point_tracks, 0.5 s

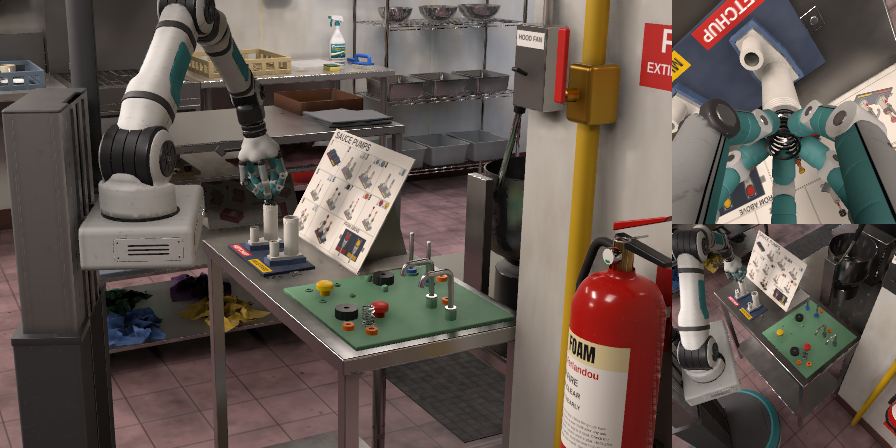R -172 -81 2409, 17 92 35, 89 -30 35, 20, tips 0 -19 146, 17 -5 146, 11 15 146, -11 14 146, -18 -6 146. Base. Camera 756, 0 -96 -28
0: (256.7, 144.7, 2.366)
1: (258.8, 192.7, 2.402)
2: (273.6, 188.1, 2.416)
3: (0.000, -0.019, 0.146)
4: (0.017, -0.005, 0.146)
5: (0.011, 0.015, 0.146)
6: (-0.011, 0.014, 0.146)
7: (-0.018, -0.006, 0.146)
base: (0.000, 0.000, 0.000)

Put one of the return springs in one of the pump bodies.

0: (267.4, 148.1, 2.381)
1: (264.4, 195.8, 2.410)
2: (273.8, 194.5, 2.420)
3: (0.000, -0.012, 0.142)
4: (0.009, -0.002, 0.142)
5: (0.005, 0.008, 0.141)
6: (-0.005, 0.006, 0.141)
7: (-0.009, -0.003, 0.142)
